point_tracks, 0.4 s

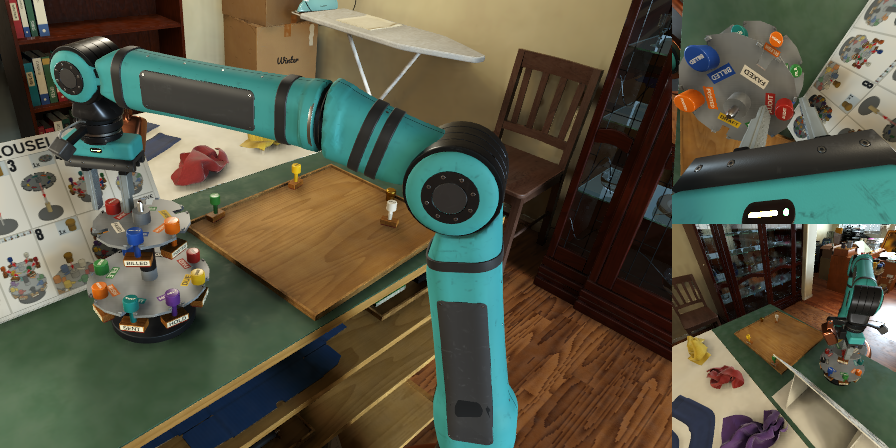R -375 -36 915, -7 85 53, -99 -10 3, 42. Camera 1523, 7 -85 -53
0: (100.5, 135.2, 0.852)
1: (130.0, 203.6, 0.914)
2: (93.6, 200.0, 0.916)

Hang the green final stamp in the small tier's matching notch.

0: (100.9, 125.4, 0.848)
1: (130.4, 194.7, 0.911)
2: (93.9, 191.1, 0.912)
